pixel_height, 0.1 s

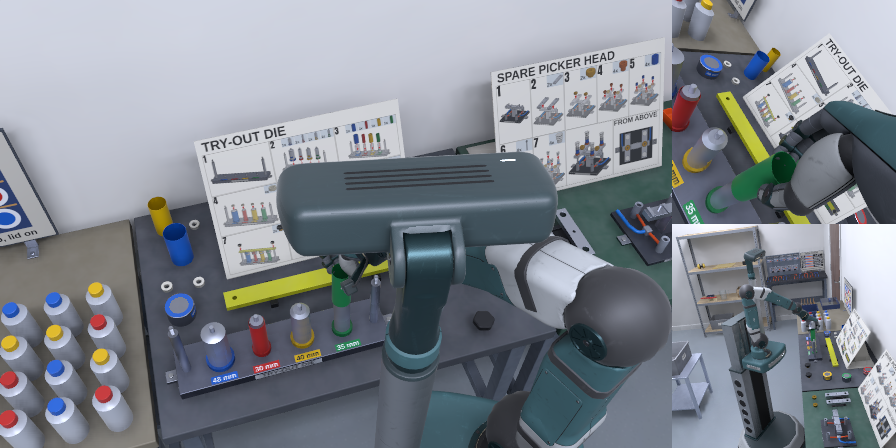R -4 960 675, 0 100 0, -62 0 78, 30, tips 15 23 124, 21 69 126, 5 68 126. Base. Camera 1166, -1 77 63, 100 1 0

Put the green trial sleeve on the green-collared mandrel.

R341278190500500500485t501508499i500494499m500498500 B500500500
